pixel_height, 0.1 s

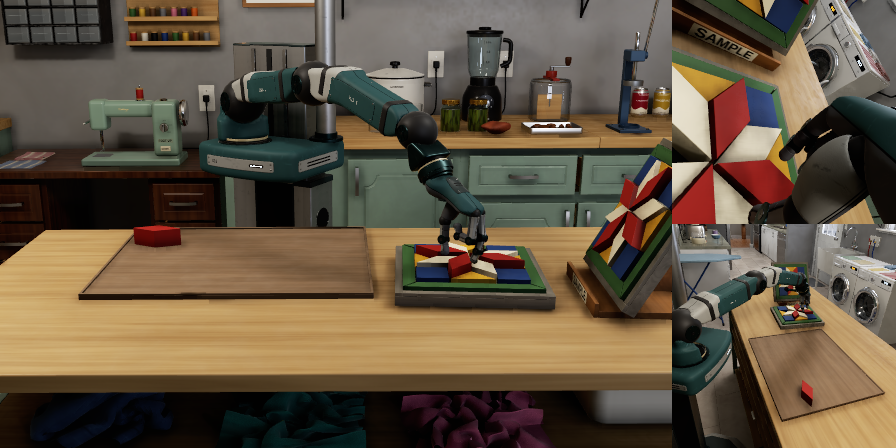R 223 431 1329, -7 99 -9, 68 -1 -73, 32, tips 14 14 125, 15 79 126, 6 43 72. Base. Camera 506, 0 27 96, 100 1 0

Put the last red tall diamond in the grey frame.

R459245086500500500501t500500500i500501500m500500501 B500500500
